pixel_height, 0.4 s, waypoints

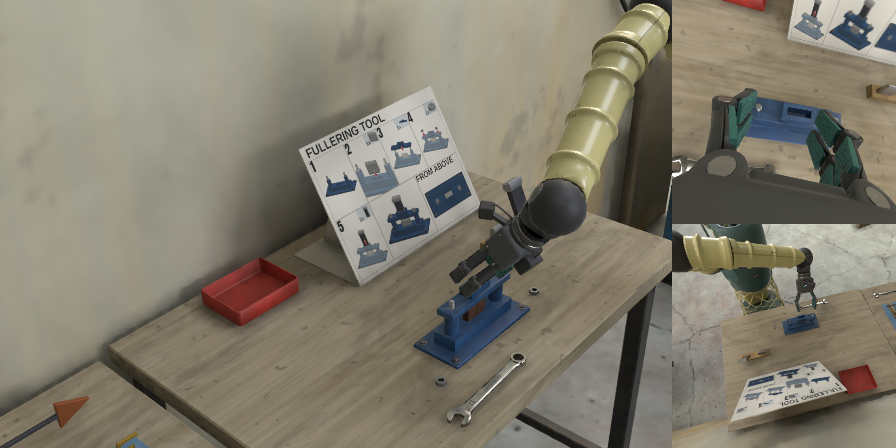R 207 836 1248, -42 79 45, 76 3 65, 76. Base. Camera 988, -3 50 86, 100 5 0

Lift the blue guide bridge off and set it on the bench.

R486264153508489503500 B500500500
